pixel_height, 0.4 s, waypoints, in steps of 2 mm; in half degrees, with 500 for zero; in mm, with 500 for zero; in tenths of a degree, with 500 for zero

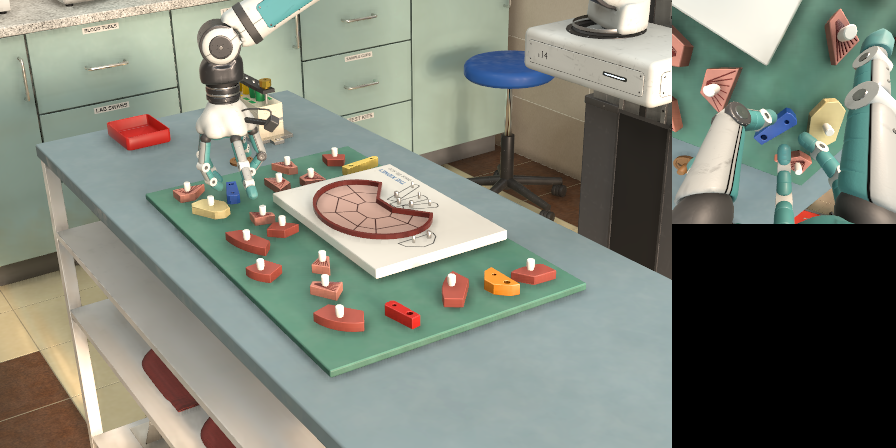R -220 692 1712, 0 100 -2, -99 -1 -13, 38, tips 0 -27 146, 110 -35 132, 16 22 147, -16 22 147, -109 -35 133. Base. Camera 1586, -2 42 91, 100 4 0

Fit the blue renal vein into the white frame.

R230187438500500500488t500506500i504499496m496494500r504494500l496499496
